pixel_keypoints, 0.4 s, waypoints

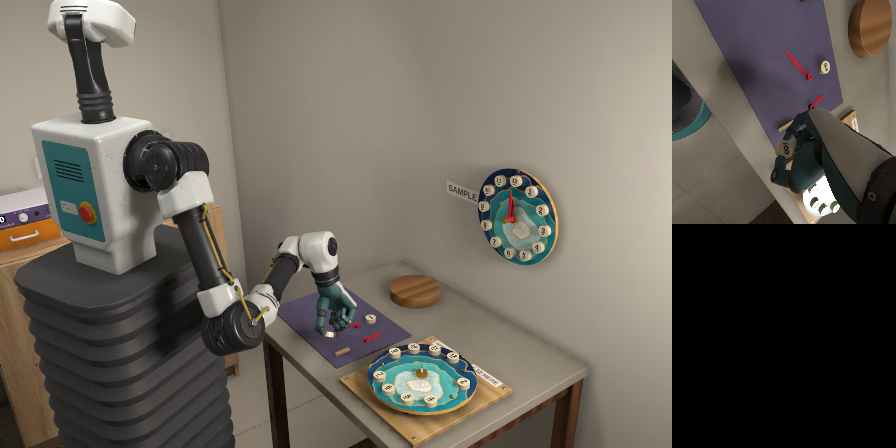R -18 270 1515, -12 96 -24, 54 26 80, 12, tips 18 27 107, 19 64 109, 6 45 62, -10 42 56, -22 42 51. Base. Camera 1729, -4 -91 -41

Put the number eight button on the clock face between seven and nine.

R501591484502665476501668472t500510495i502486493m500500500r500500500l500500500 B500500500
